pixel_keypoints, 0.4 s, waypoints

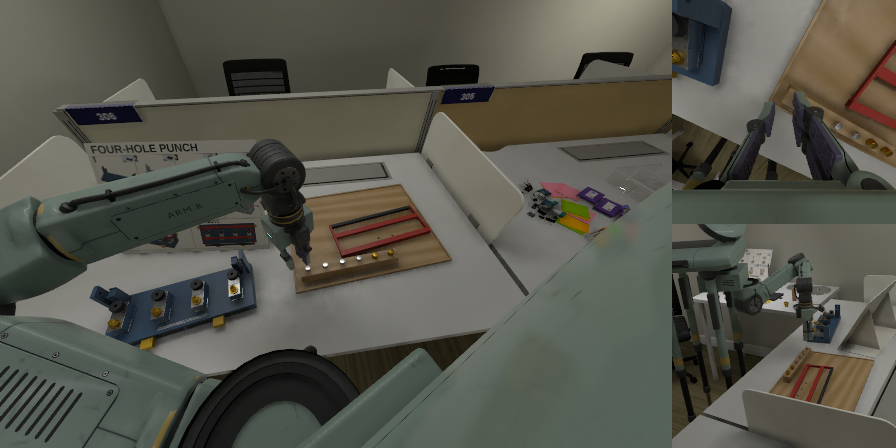R -92 81 521, -1 67 74, 74 -50 46, 23. Base. Head -32 48. Camera 543, 0 -67 -74

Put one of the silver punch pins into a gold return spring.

R463504541462560535476544533 B500500500
